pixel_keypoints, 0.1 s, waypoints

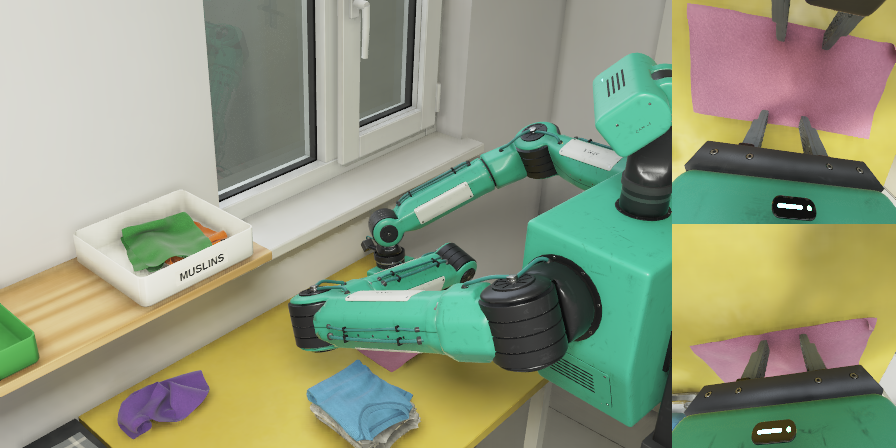R 139 201 1893, 14 93 34, 74 -33 58, 46. L 209 245 1816, -14 78 61, 75 -32 58, 46. Base. Camera 1907, 0 -87 -49

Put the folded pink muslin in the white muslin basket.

R553561501549641500571624502 L606608501604659501584677501 B500500500
